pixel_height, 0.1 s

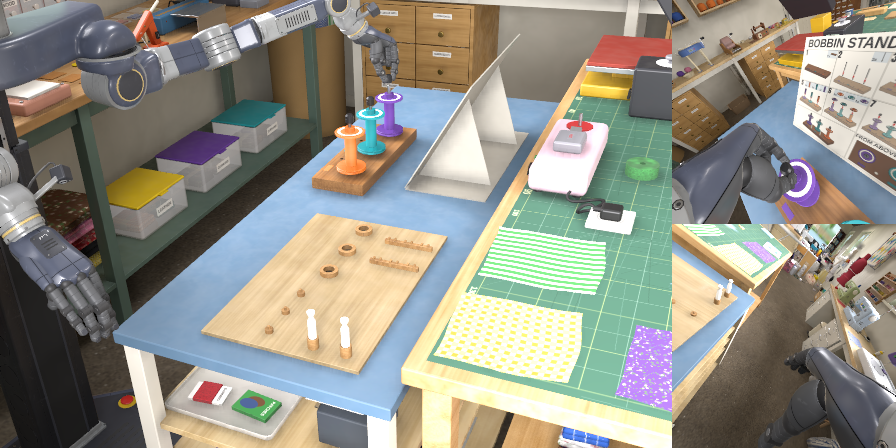R -402 635 919, 0 100 0, 85 0 -53, 96, tips 15 -12 123, 21 106 124, 4 106 125, -13 107 122, -28 104 102. L 102 622 1887, 17 96 -22, -74 -3 -68, 6, tips 16 -32 124, 16 -60 125, 7 -45 62, -10 -42 56, -22 -41 51. Base. Camera 808, -2 48 88, 100 5 0

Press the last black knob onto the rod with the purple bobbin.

R080312173500500500500 L388075187500500500494t501486496i502514495m500500500r500500500l501500501 B500500500
